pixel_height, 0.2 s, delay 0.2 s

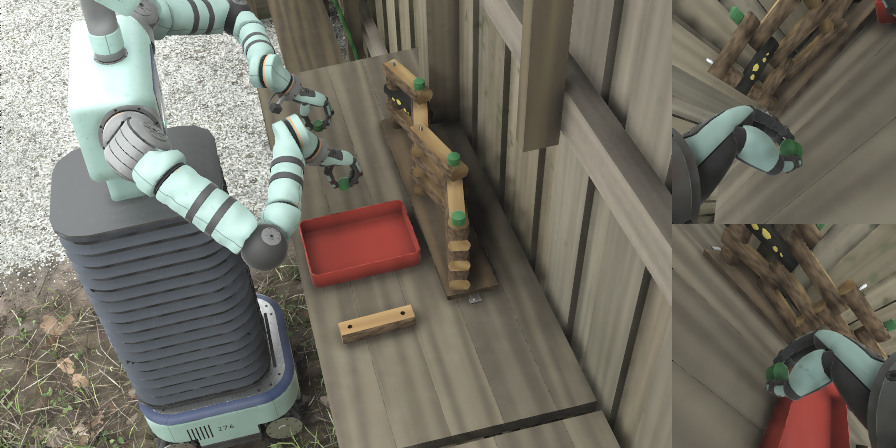R -126 1294 1387, 0 100 0, 98 0 20, 20, tips 13 21 105, 20 54 105, 5 54 105. L -187 1291 1598, 0 100 0, -98 1 -20, 20, tips 13 -22 105, 20 -53 105, 5 -54 106. Base. Camera 1372, -8 72 69, 99 11 0

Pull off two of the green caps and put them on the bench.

R344199023500500500485t500504499i500498500m500498499 L319142024500500500484t500494499i500503499m500503499 B500500500
